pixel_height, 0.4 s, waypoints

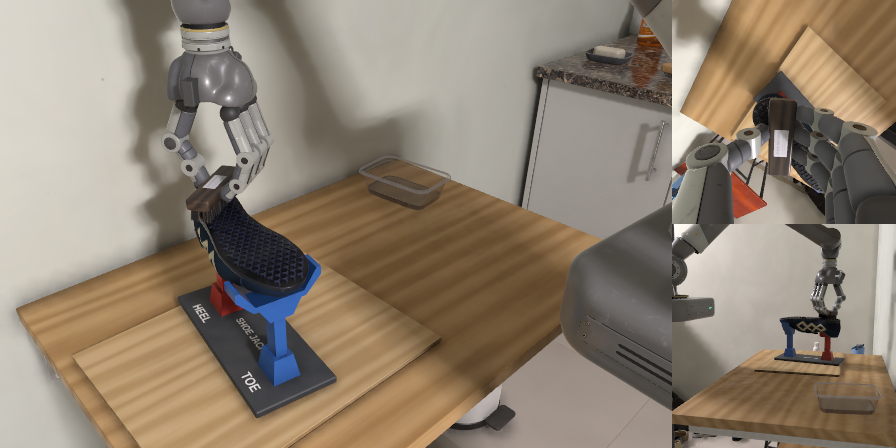R -163 351 759, 0 100 0, 97 0 -24, 28, tips 0 -30 175, 30 22 178, 0 22 177, -30 21 177. Base. Camera 588, 0 49 87, 100 1 0

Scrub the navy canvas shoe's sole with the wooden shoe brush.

R227154265503490501485t500523493i500487495m500487496r500488496 B500500500
